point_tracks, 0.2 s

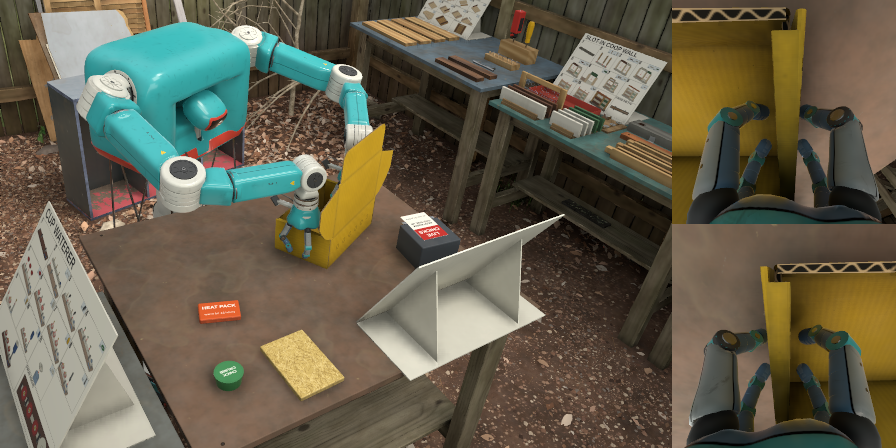R -85 57 1554, -9 82 56, 96 -8 27, 47, tips 0 -30 123, 30 0 123, 0 30 123, -30 0 123. L 38 -50 1739, -10 83 55, -27 -55 79, 47, tips 0 30 124, 30 0 123, 0 -30 123, -31 0 123. Base. Camera 1706, 9 -83 -55
0: (304.5, 205.8, 1.486)
1: (288.2, 246.9, 1.544)
2: (314.3, 244.6, 1.563)
3: (0.000, -0.030, 0.123)
4: (0.030, 0.000, 0.123)
5: (0.000, 0.030, 0.123)
6: (-0.030, 0.000, 0.123)
10: (353.3, 167.9, 1.673)
11: (345.1, 199.2, 1.765)
12: (352.0, 211.8, 1.713)
13: (0.000, 0.030, 0.124)
14: (0.030, 0.000, 0.123)
15: (0.000, -0.030, 0.123)
16: (-0.031, 0.000, 0.123)
base: (0.000, 0.000, 0.000)

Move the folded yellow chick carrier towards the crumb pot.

0: (303.0, 189.3, 1.464)
1: (286.7, 231.7, 1.522)
2: (313.0, 229.5, 1.541)
3: (0.000, -0.031, 0.123)
4: (0.031, 0.000, 0.123)
5: (0.000, 0.031, 0.123)
10: (353.0, 152.8, 1.652)
11: (344.7, 185.3, 1.744)
12: (351.7, 197.6, 1.690)
15: (0.000, -0.031, 0.123)
16: (-0.031, 0.000, 0.124)
